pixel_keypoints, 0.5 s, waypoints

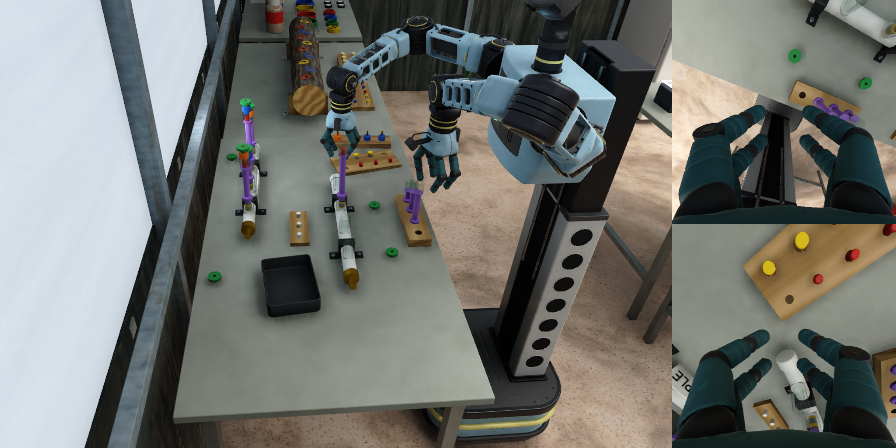R 13 -219 1615, -2 80 60, 96 18 -21, 29, tips 19 -22 131, 19 23 131, -19 22 131, -19 -22 131. L 228 -104 1262, -3 79 61, -46 -55 70, 37, tips 19 27 131, 19 -27 131, -19 -26 131, -19 26 131. Base. Camera 904, 2 -79 -61

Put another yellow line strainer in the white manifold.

R504340552495390550512393551t500500500i500500500m500500500r500500500 L603364500588423502604442498t500500500i500499500m500500500r500500500 B500500500
